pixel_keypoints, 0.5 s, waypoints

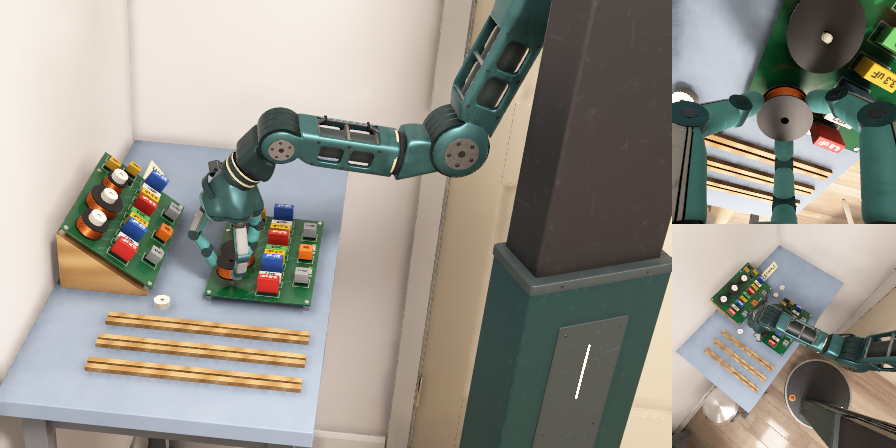R -166 59 1597, -6 85 52, 99 13 -9, 41, tips 0 -28 152, 26 15 152, -25 15 152. Base. Camera 949, 7 -85 -52

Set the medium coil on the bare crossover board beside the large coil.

R396460500380554500409561501t500519492i476486488m524488488 B500500501
